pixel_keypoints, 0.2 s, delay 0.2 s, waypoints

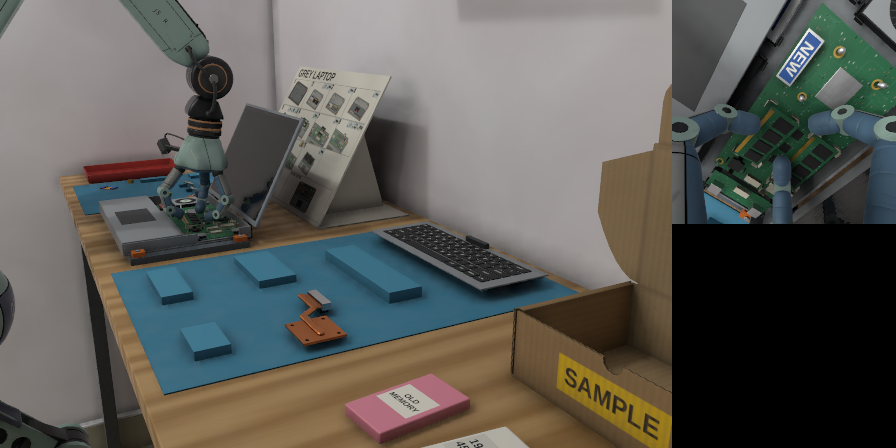R -254 -13 1206, -14 96 24, 84 -1 54, 46, tips 0 -32 133, 28 16 132, -27 13 132. Base. Camera 345, -2 -96 -28

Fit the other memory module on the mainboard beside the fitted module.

R366383497342481497380480499t500500500i499500500m496506502 B501500499
